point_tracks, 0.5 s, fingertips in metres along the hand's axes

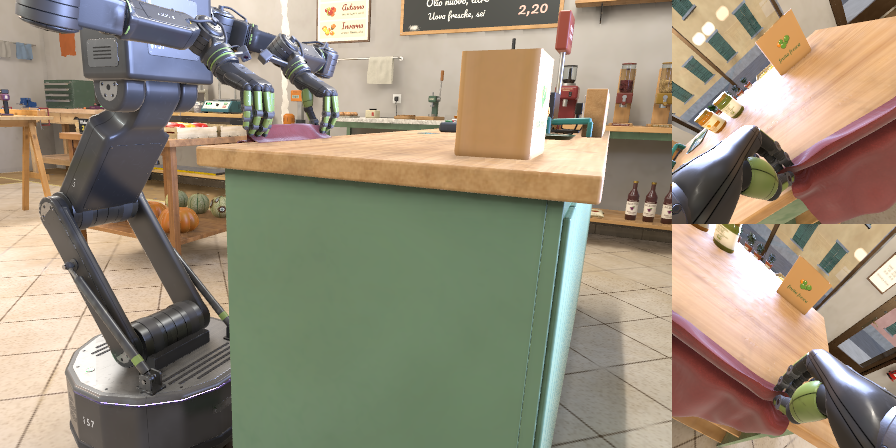R -156 -190 997, 7 98 18, 87 3 -49, 0, tips 16 40 124, 22 54 125, 4 52 125, -13 47 122, -28 49 110. L -38 -235 1198, 6 98 18, -87 -3 48, 0, tips 15 -40 124, 21 -54 126, 4 -53 124, -13 -48 122, -28 -50 110. Camera 948, 2 -97 -23
0: (252.0, 67.9, 0.975)
1: (254.1, 129.7, 1.002)
2: (261.9, 129.1, 0.992)
3 thumb: (0.016, 0.040, 0.124)
4 index: (0.022, 0.054, 0.125)
5 middle: (0.004, 0.052, 0.125)
6 ring: (-0.013, 0.047, 0.122)
7 little: (-0.028, 0.049, 0.110)
10: (316.0, 75.9, 1.177)
11: (315.9, 127.1, 1.203)
12: (322.9, 126.6, 1.193)
13 thumb: (0.015, -0.040, 0.124)
14 index: (0.021, -0.054, 0.126)
15 middle: (0.004, -0.053, 0.124)
16 ring: (-0.013, -0.048, 0.122)
17 little: (-0.028, -0.050, 0.110)

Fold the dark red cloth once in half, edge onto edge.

0: (285.0, 67.5, 0.939)
1: (284.6, 131.4, 0.968)
2: (293.0, 131.1, 0.959)
3 thumb: (0.016, 0.049, 0.121)
4 index: (0.021, 0.046, 0.123)
5 middle: (0.004, 0.050, 0.124)
10: (345.1, 75.9, 1.141)
11: (342.9, 128.6, 1.169)
12: (350.4, 128.4, 1.159)
13 thumb: (0.016, -0.050, 0.120)
14 index: (0.020, -0.046, 0.123)
15 middle: (0.004, -0.052, 0.124)
17 little: (-0.028, -0.051, 0.110)
